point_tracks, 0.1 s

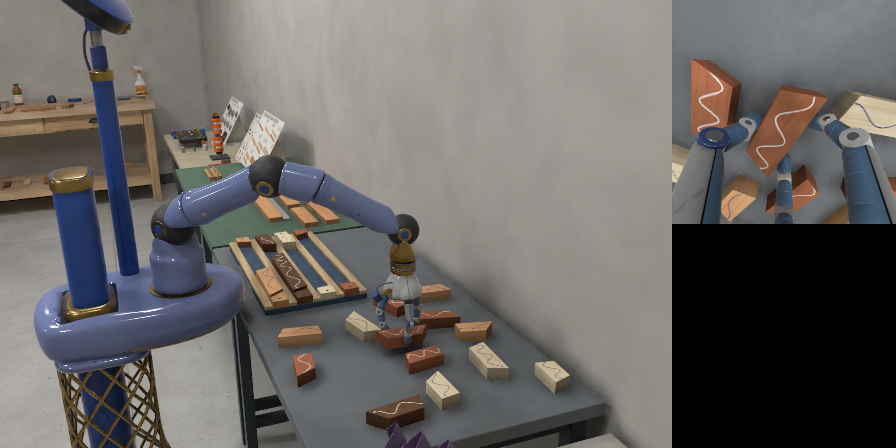R 160 252 1609, 3 95 31, -23 -30 93, 59, tips 0 -37 151, 32 20 150, -33 19 151. Base. Camera 807, -3 -95 -32
0: (401.9, 281.9, 1.571)
1: (407.1, 335.5, 1.572)
2: (396.5, 320.9, 1.645)
3: (0.000, -0.037, 0.151)
4: (0.032, 0.020, 0.150)
5: (-0.033, 0.019, 0.151)
base: (0.000, 0.000, 0.000)

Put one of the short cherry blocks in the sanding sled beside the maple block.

0: (400.6, 268.5, 1.567)
1: (404.6, 320.8, 1.575)
2: (396.2, 309.1, 1.635)
3: (0.000, -0.032, 0.150)
4: (0.031, 0.017, 0.150)
5: (-0.031, 0.016, 0.150)
